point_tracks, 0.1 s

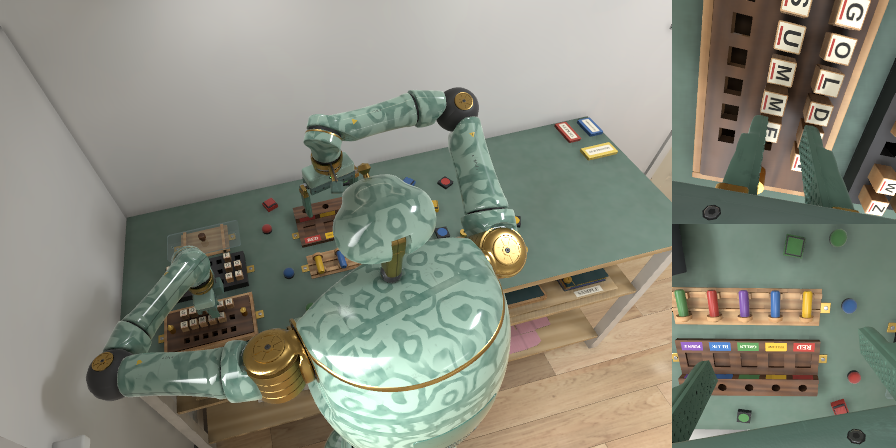R -11 -54 1106, 6 63 77, -88 40 -25, 110. L -325 225 1225, 6 63 77, -24 -74 63, 26. Base. Camera 1140, -6 -63 -77
0: (326.7, 164.4, 1.013)
1: (354.1, 190.6, 1.122)
2: (306.3, 211.2, 1.090)
10: (200.5, 283.4, 1.133)
11: (212.8, 299.8, 1.240)
12: (214.0, 314.7, 1.211)
base: (0.000, 0.000, 0.000)

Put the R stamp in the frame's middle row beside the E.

0: (326.5, 164.3, 1.014)
1: (353.9, 190.5, 1.123)
2: (306.2, 211.1, 1.090)
10: (187.0, 273.9, 1.149)
11: (200.3, 291.0, 1.256)
12: (201.2, 305.4, 1.227)
